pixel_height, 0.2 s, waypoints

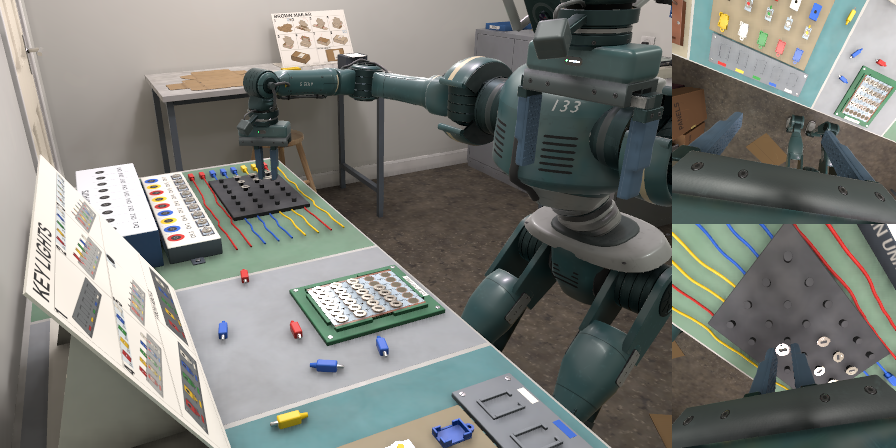R -170 443 1280, 0 100 1, -99 -1 15, 20. L 233 193 553, 0 100 0, -54 0 84, 110. Base. Camera 501, -1 41 91, 100 3 0

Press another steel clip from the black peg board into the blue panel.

R276176067500500500480 L573167307 B500500500
